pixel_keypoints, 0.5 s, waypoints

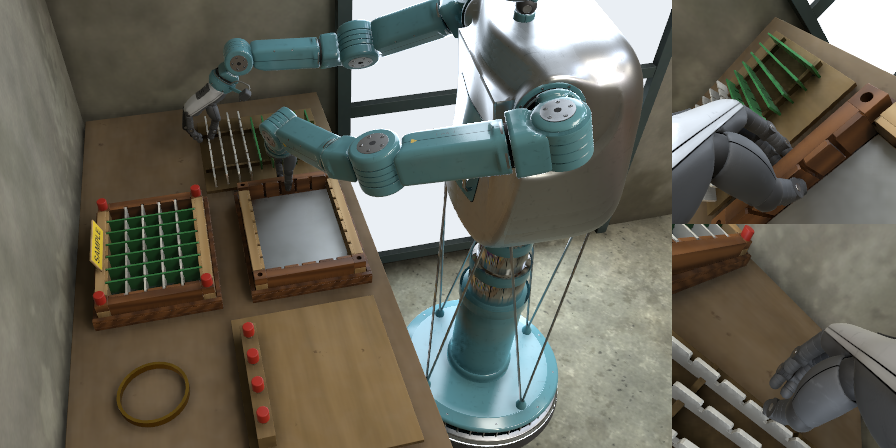R -324 -218 1677, 0 73 69, -97 16 -16, 12, tips 15 33 124, 21 60 125, 4 60 125. L -114 -100 1579, 3 80 60, 22 58 -79, 19, tips 15 -29 124, 21 -63 125, 4 -64 125. Base. Camera 1065, 0 -73 -69

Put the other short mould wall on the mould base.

R362305500376366501361368500t500499500i500500500m500500500 L448377490452443503450433494t501483495i499510497m500505498 B500500500
